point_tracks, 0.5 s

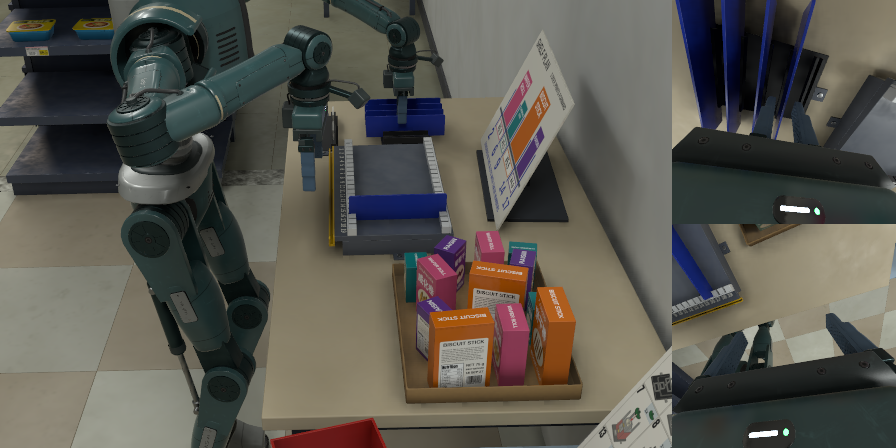R -39 -96 1502, 3 86 51, -8 51 -86, 110. L 159 -263 2164, 2 86 51, 1 51 -86, 24. Base. Camera 1797, -3 -86 -51
0: (309.0, 99.6, 1.441)
1: (315.7, 148.9, 1.558)
2: (307.9, 184.3, 1.446)
10: (401.5, 67.6, 2.103)
11: (401.3, 118.3, 2.145)
12: (399.9, 110.9, 2.183)
base: (0.000, 0.000, 0.000)

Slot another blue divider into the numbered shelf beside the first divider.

0: (308.9, 99.7, 1.441)
1: (315.5, 149.0, 1.558)
2: (307.7, 184.4, 1.447)
10: (401.3, 71.2, 2.108)
11: (401.2, 121.7, 2.150)
12: (399.8, 114.3, 2.188)
